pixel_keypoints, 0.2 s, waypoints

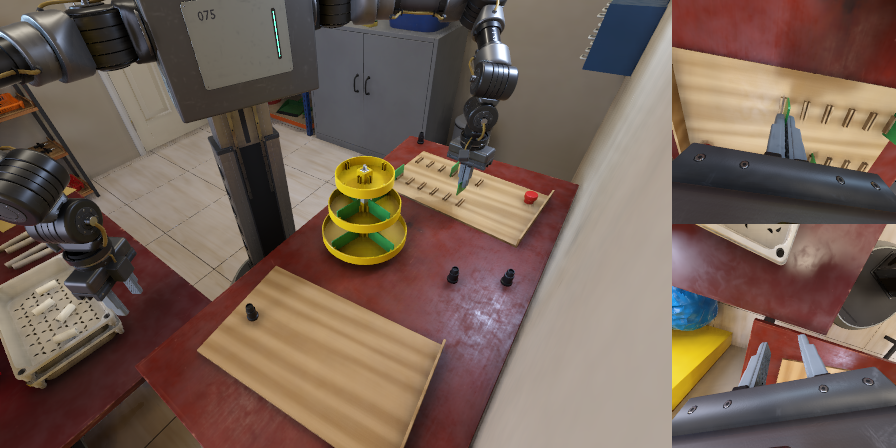R -411 148 664, 5 74 67, 11 -68 73, 40. L 370 -121 974, 5 74 67, -70 -45 55, 2. Base. Camera 679, -5 -73 -68

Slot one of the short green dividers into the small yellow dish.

R261550500284630500301592500 L630368455619424458623427461 B500500500
